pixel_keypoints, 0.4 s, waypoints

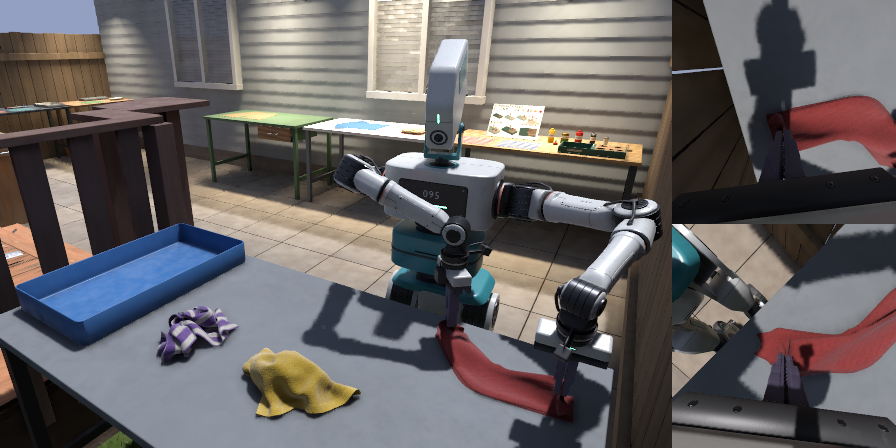R 305 256 1188, 5 93 37, 8 37 -93, 2. L 480 348 953, 13 82 55, -86 -18 48, 3. Base. Camera 739, -1 -93 -37

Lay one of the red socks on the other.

R616593522612645527616657515 L731697527712745529731755522 B500500500
